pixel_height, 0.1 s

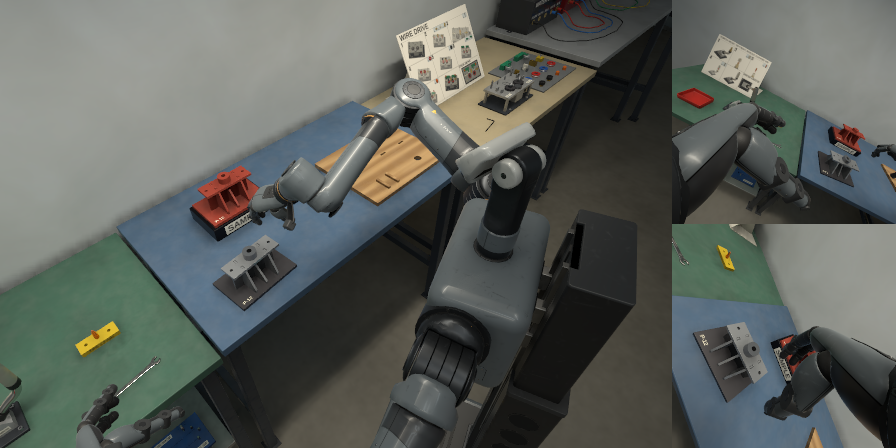R -183 745 768, 8 95 30, -95 -1 32, 67, tips 16 5 124, 27 88 125, 6 88 125, -13 40 67. L -322 647 272, 27 50 82, 96 -9 -26, 96, tips 17 13 122, 29 -106 123, 6 -107 125, -18 -107 121. Base. Camera 954, -3 70 71, 100 4 0

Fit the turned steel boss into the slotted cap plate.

R274220210500500499501t500500500i500500500m500500500r500500500 L141405307 B500500500
